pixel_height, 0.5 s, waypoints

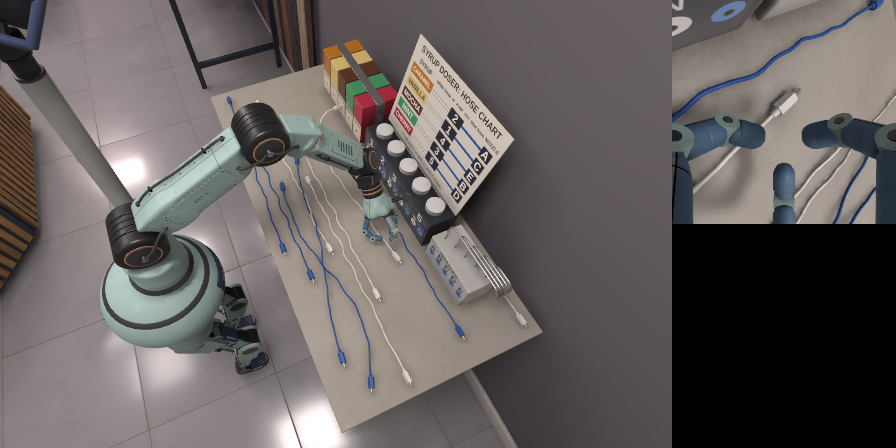R 154 1030 534, 33 76 -56, -56 -32 -76, 32, tips 0 -24 133, 21 12 133, -21 12 132. Base. Camera 1086, 0 87 49, 100 1 0

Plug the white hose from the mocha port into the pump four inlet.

R395253026499485499501t500500500i500500500m500500500 B500500500
